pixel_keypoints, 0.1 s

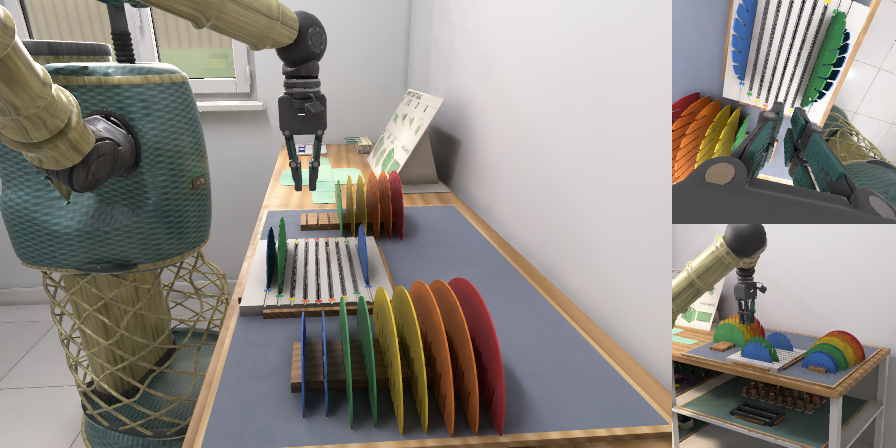R -56 -84 736, 1 93 37, -100 3 -5, 13. Camera 364, -1 -93 -38

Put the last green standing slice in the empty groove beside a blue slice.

R480326568490420564474421565
